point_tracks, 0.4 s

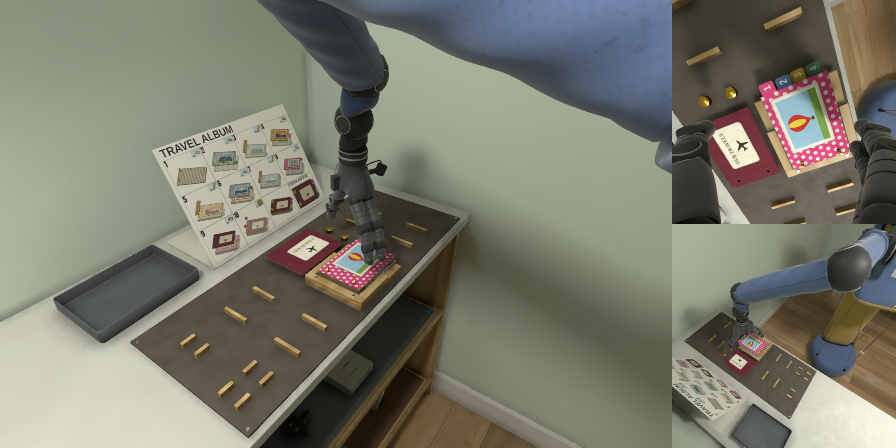R 35 21 993, 0 85 53, 47 47 -75, 152, tips 0 -99 172, 15 98 173, -15 99 173. Base. Camera 633, 0 -85 -53
0: (351.5, 184.7, 0.929)
1: (332.9, 214.9, 1.057)
2: (370.6, 251.6, 0.928)
3: (0.000, -0.099, 0.172)
4: (0.015, 0.098, 0.173)
5: (-0.015, 0.099, 0.173)
base: (0.000, 0.000, 0.000)

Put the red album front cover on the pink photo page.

0: (322.9, 180.2, 0.948)
1: (331.5, 209.0, 1.082)
2: (313.9, 247.9, 0.939)
3: (0.000, -0.095, 0.174)
4: (0.015, 0.094, 0.176)
5: (-0.015, 0.093, 0.176)
